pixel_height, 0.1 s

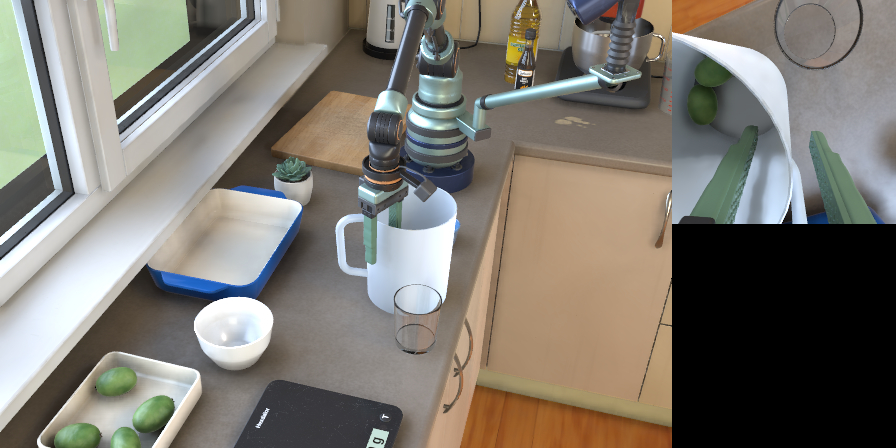R 74 805 1131, 1 100 3, -70 3 -71, 46. Camera 939, 0 55 83, 100 1 0

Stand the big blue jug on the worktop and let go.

R381249132
